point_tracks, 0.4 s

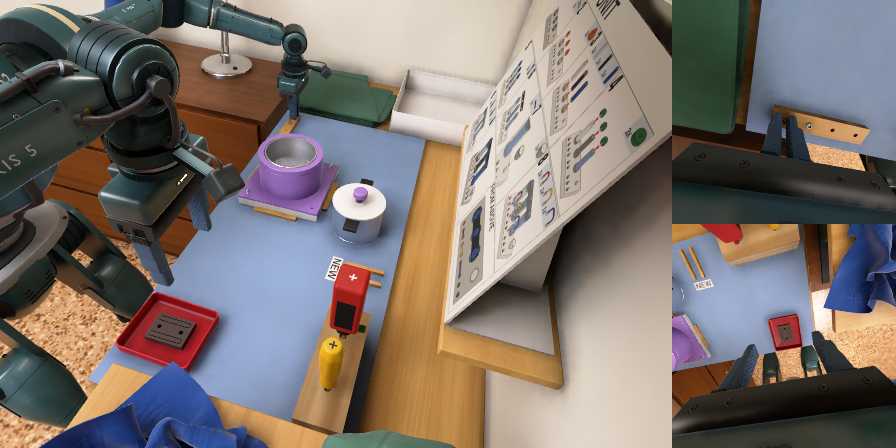R -176 26 465, -6 70 72, -27 68 -68, 76. L -120 -317 1164, -7 69 72, -26 68 -68, 8. Base. Camera 654, 7 -70 -71
0: (154.7, 161.1, 0.379)
1: (202.4, 217.4, 0.498)
2: (158.2, 277.3, 0.433)
10: (293.4, 72.7, 1.078)
11: (291.7, 115.1, 1.155)
12: (294.9, 110.3, 1.174)
base: (0.000, 0.000, 0.000)

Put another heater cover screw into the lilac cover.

0: (155.1, 160.8, 0.379)
1: (202.7, 217.2, 0.498)
2: (158.5, 277.1, 0.433)
10: (289.6, 69.0, 1.028)
11: (288.5, 112.9, 1.108)
12: (291.0, 109.3, 1.121)
